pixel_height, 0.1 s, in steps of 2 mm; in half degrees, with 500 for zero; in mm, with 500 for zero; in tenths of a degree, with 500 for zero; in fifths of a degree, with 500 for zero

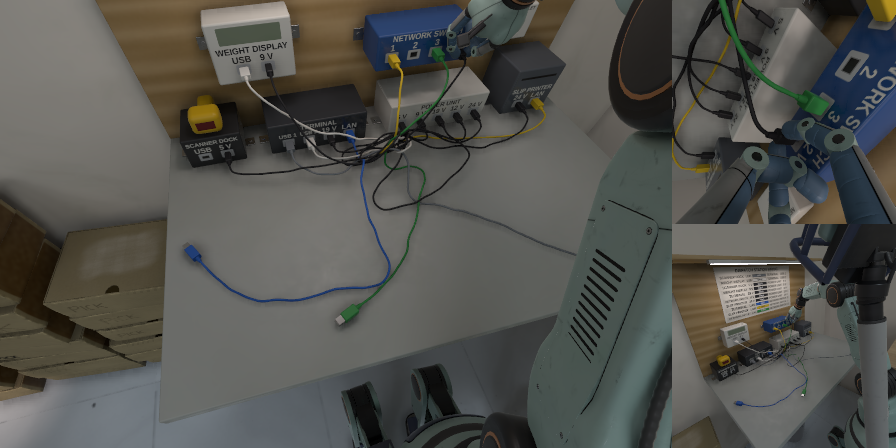R 248 336 634, -14 86 50, -20 -52 83, 18, tips 0 28 102, 13 -1 144, -11 -2 143. Base. Head -15 56. Camera 1371, 0 83 56, 100 0 0

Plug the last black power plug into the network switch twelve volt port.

R462050517500501499485t500500500i480499490m517500492 B500500500
